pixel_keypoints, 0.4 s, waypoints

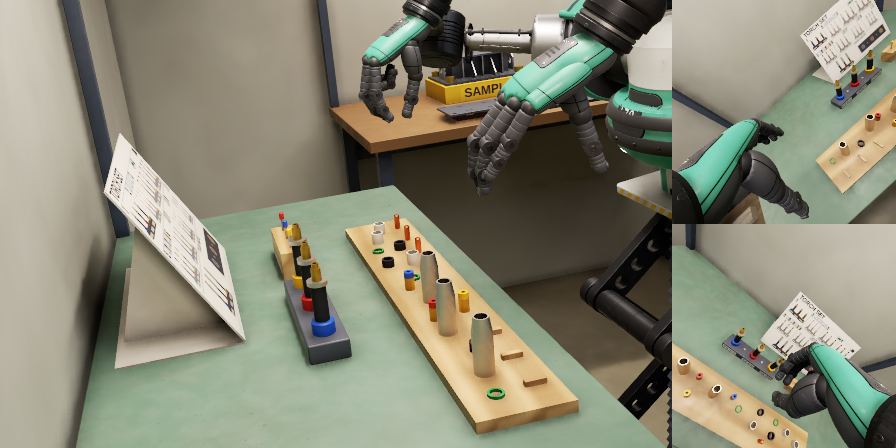R 90 -169 1193, 12 94 32, -96 19 -19, 15, tips 15 32 125, 23 62 125, 6 62 125, -10 40 66, -22 39 60. L 204 -55 801, 12 91 40, 99 -12 -5, 96, tips 15 12 123, 21 -106 124, 4 -106 125, -13 -107 122, -28 -104 102. Base. Camera 519, -12 -94 -32

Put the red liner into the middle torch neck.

R550213499571331496552338497t500500499i500500500m500500500r500500501l500500500 L591336634652491596552493634 B500500500
